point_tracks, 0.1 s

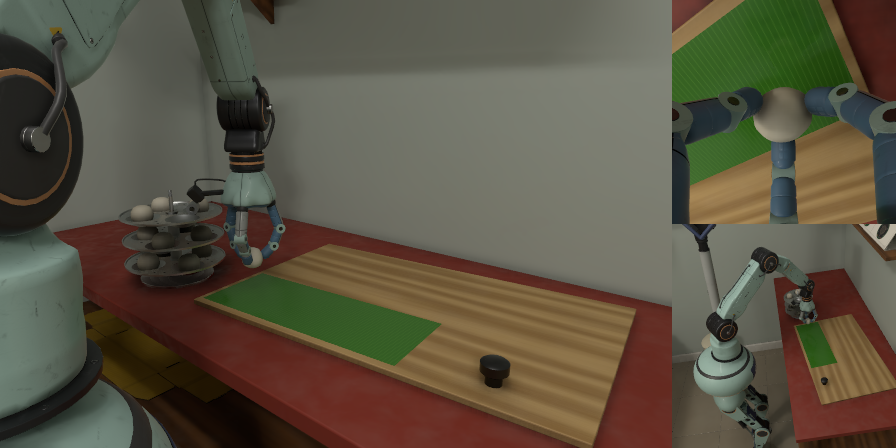R -151 52 878, 1 97 25, 13 -25 96, 32, tips 0 -25 145, 21 12 145, -20 11 145. Base. Camera 362, -1 -97 -26
0: (247.3, 185.9, 0.847)
1: (246.4, 256.6, 0.853)
2: (254.8, 247.7, 0.902)
3: (0.000, -0.025, 0.145)
4: (0.021, 0.012, 0.145)
5: (-0.020, 0.011, 0.145)
base: (0.000, 0.000, 0.000)

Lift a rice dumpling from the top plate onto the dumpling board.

0: (249.6, 196.3, 0.850)
1: (249.8, 265.4, 0.862)
2: (255.9, 258.6, 0.898)
3: (0.000, -0.019, 0.143)
4: (0.013, 0.007, 0.142)
5: (-0.012, 0.007, 0.142)
